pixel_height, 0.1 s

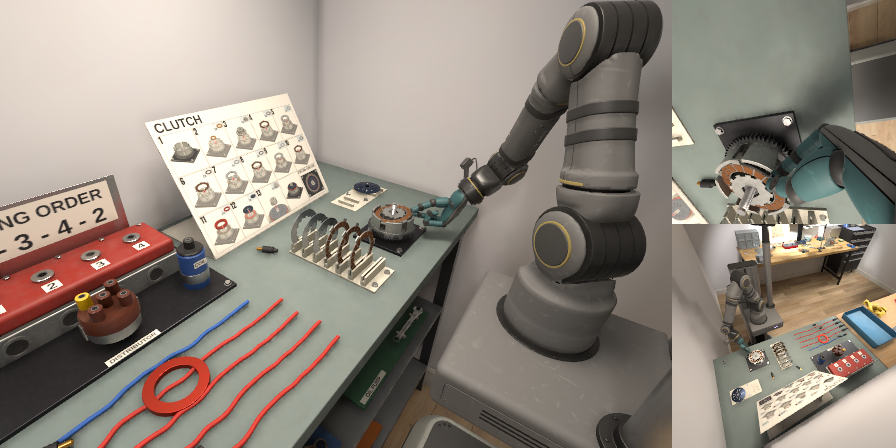R 200 389 714, -99 12 9, 11 99 -11, 0, tips 14 33 105, 14 43 105, 5 38 54. Base. Camera 452, 2 51 86, 100 -3 0

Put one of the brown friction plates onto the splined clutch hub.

R414214060500500501500t502509497i500497499m500500500
